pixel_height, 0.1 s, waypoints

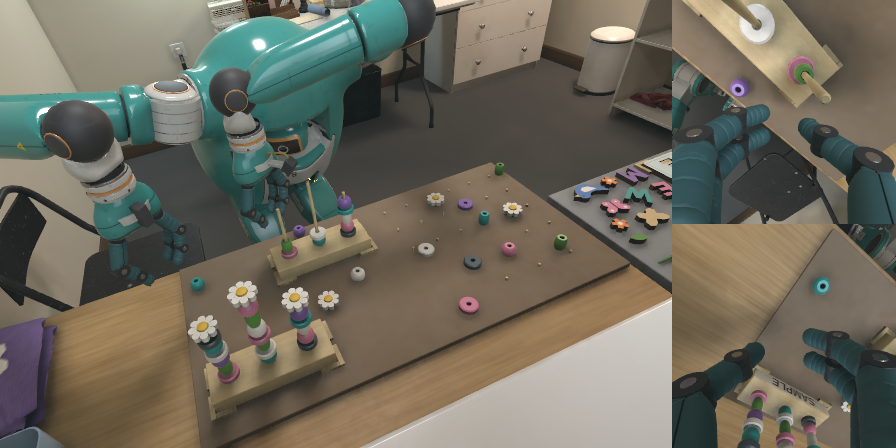R -329 426 432, 0 100 1, 51 -1 86, 33, tips 0 -26 146, 12 24 146, -12 25 147. L -181 461 582, 0 100 0, -45 0 -89, 24, tips 0 21 146, 12 -20 147, -12 -20 147. Base. Camera 581, -8 65 75, 99 12 0

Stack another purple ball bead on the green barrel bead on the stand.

R159263156500500500499t500500500i500500500m500500500 L277205091500495500509t500505500i500495500m500495500 B500500500
